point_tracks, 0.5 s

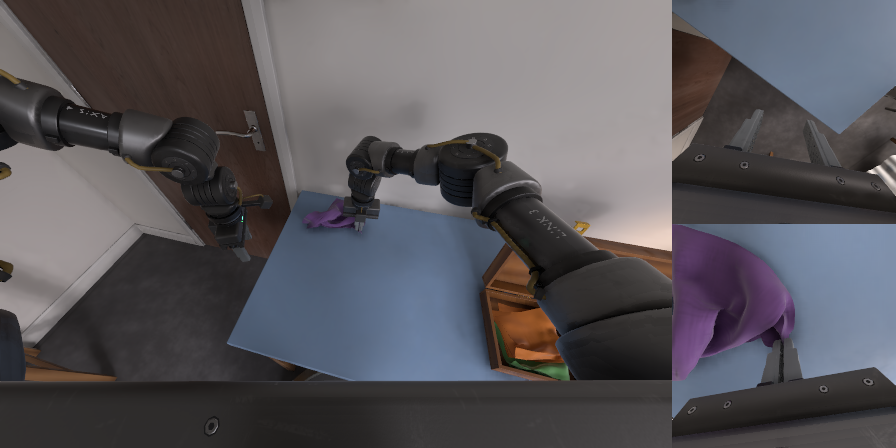R 80 8 780, 0 62 78, 99 9 -7, 3. L -235 58 585, 0 62 78, 17 77 -61, 57. Base. Head 0 52. Camera 647, 0 -62 -78
0: (361.0, 201.4, 0.686)
1: (354.6, 225.1, 0.781)
2: (361.1, 225.7, 0.779)
10: (227.6, 215.5, 0.491)
11: (243.9, 258.0, 0.561)
12: (246.0, 233.4, 0.608)
base: (0.000, 0.000, 0.000)
head: (-0.002, 0.901)

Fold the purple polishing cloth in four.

0: (363.3, 210.7, 0.657)
1: (356.5, 234.5, 0.751)
2: (362.9, 234.7, 0.750)
10: (227.7, 215.5, 0.491)
11: (244.0, 258.0, 0.562)
12: (246.1, 233.4, 0.609)
head: (0.000, 0.901)
